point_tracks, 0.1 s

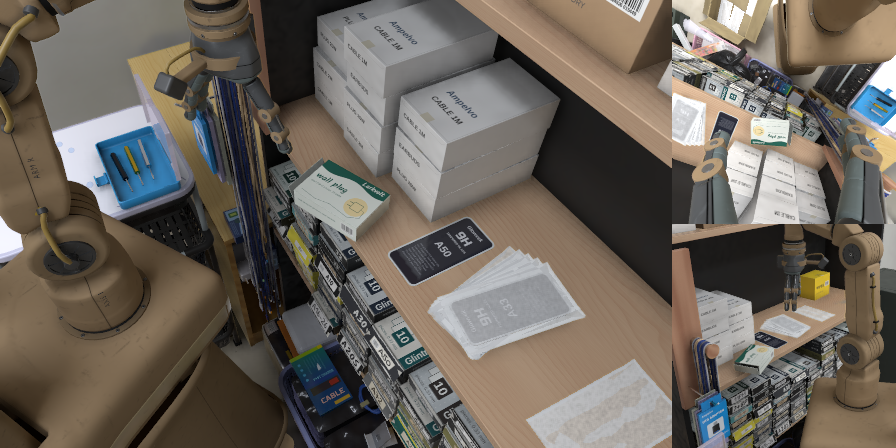R -112 -114 649, 0 63 78, -86 -39 32, 106, tips 0 -63 122, 10 62 123, -10 62 123. Camera 1029, 0 -63 -78
0: (220.1, 28.8, 0.556)
1: (282.8, 142.0, 0.629)
2: (193.5, 105.0, 0.670)
3: (0.000, -0.063, 0.122)
4: (0.010, 0.062, 0.123)
5: (-0.010, 0.062, 0.123)

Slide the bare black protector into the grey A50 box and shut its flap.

0: (222.8, 44.3, 0.570)
1: (283.8, 153.3, 0.644)
2: (196.2, 116.4, 0.684)
